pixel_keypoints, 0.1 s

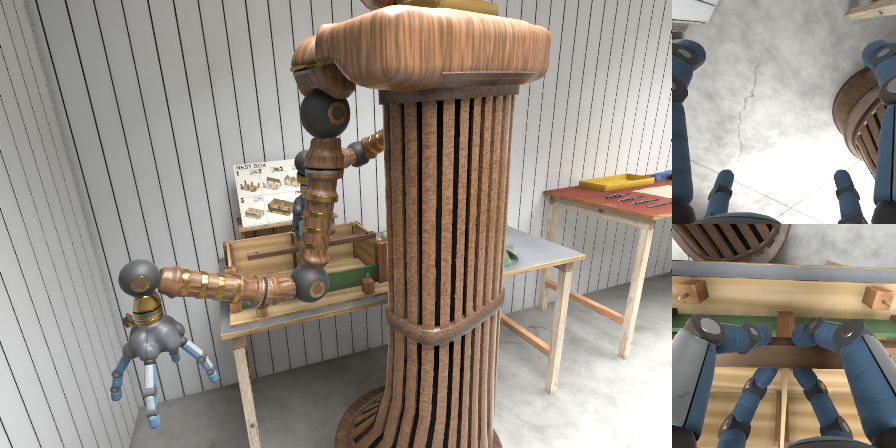R -80 66 1300, 5 95 32, -90 -10 42, 43, tips 0 -32 177, 27 -2 178, -2 31 177, -28 3 178. L -408 386 892, 7 95 29, -20 -28 94, 195, tips 0 110 179, 110 0 179, 0 -110 179, -110 0 179. Base. Camera 683, -7 -95 -30

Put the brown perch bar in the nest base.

R474479500482528502471526497t500508497i486512493m511491496r516488492 L320674500340697500319790500 B500500500
